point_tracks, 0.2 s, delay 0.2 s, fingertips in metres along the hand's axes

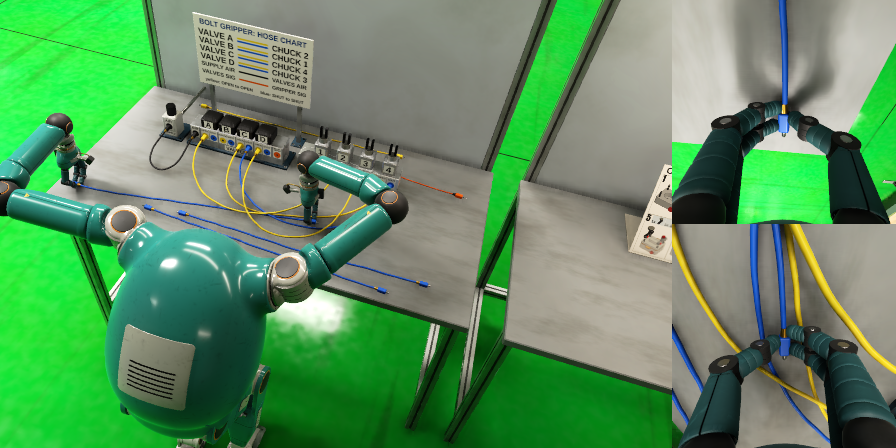R -85 -17 1764, -2 69 72, 16 -71 69, 6, tips 0 -12 145, 12 10 146, -12 12 147. L -852 -138 1784, -14 66 73, -23 70 -68, 6, tips 0 12 144, 12 -9 146, -12 -12 146. Base. Camera 1293, 8 -68 -73
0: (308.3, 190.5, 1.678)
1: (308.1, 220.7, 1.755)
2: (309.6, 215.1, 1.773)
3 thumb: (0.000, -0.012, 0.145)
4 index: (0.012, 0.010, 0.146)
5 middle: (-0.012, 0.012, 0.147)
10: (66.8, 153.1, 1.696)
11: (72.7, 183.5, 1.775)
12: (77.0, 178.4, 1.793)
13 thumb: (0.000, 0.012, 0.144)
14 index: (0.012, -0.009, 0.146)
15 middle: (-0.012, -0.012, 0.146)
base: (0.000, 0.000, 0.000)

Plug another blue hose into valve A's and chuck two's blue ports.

0: (308.6, 190.4, 1.677)
1: (308.7, 219.9, 1.756)
2: (309.8, 215.6, 1.770)
3 thumb: (0.000, 0.009, 0.135)
4 index: (0.012, -0.004, 0.139)
5 middle: (-0.012, -0.007, 0.139)
10: (67.8, 153.0, 1.694)
11: (73.8, 182.7, 1.775)
12: (77.2, 178.7, 1.789)
13 thumb: (0.000, -0.006, 0.135)
14 index: (0.012, 0.004, 0.140)
15 middle: (-0.012, 0.004, 0.139)
